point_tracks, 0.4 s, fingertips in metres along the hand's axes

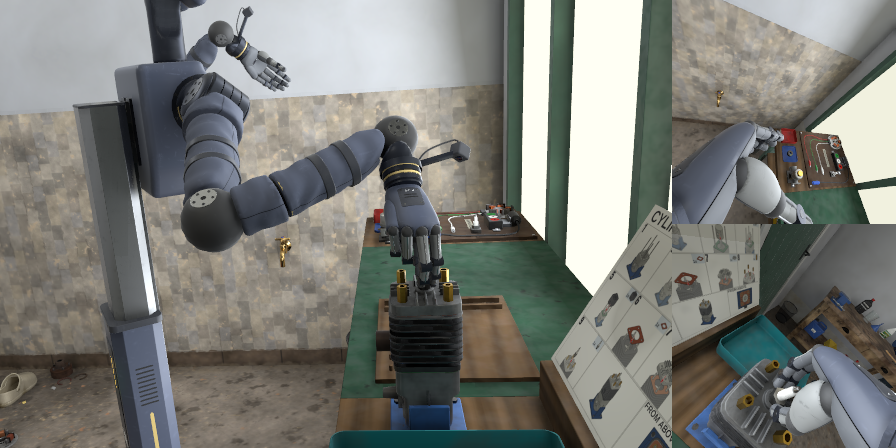R 133 77 896, 7 96 25, 11 25 -96, 18, tips 13 28 124, 24 61 125, 6 61 125, -10 42 56, -22 42 51. L -156 -453 1813, 85 52 -4, -1 -6 -100, 96, tips 15 12 123, 21 -106 124, 4 -106 125, -13 -107 122, -28 -104 102. Base. Camera 576, -7 -96 -26
0: (420.9, 196.3, 0.866)
1: (420.1, 270.1, 0.914)
2: (426.5, 278.4, 0.878)
3 thumb: (0.013, 0.028, 0.124)
4 index: (0.024, 0.061, 0.125)
5 middle: (0.006, 0.061, 0.125)
6 ring: (-0.010, 0.042, 0.056)
7 little: (-0.022, 0.042, 0.051)
10: (250.2, 54.2, 1.818)
11: (281.8, 68.0, 1.755)
12: (285.4, 79.8, 1.871)
13 thumb: (0.015, 0.012, 0.123)
14 index: (0.021, -0.106, 0.124)
15 middle: (0.004, -0.106, 0.125)
16 ring: (-0.013, -0.107, 0.122)
17 little: (-0.028, -0.104, 0.102)
base: (0.000, 0.000, 0.000)

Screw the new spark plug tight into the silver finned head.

0: (421.3, 196.7, 0.866)
1: (409.5, 271.4, 0.914)
2: (437.7, 277.3, 0.882)
3 thumb: (0.014, 0.024, 0.124)
4 index: (0.024, 0.068, 0.125)
5 middle: (0.006, 0.069, 0.125)
6 ring: (-0.010, 0.041, 0.060)
7 little: (-0.021, 0.040, 0.057)
10: (250.2, 54.2, 1.818)
11: (281.8, 68.1, 1.756)
12: (285.5, 79.9, 1.871)
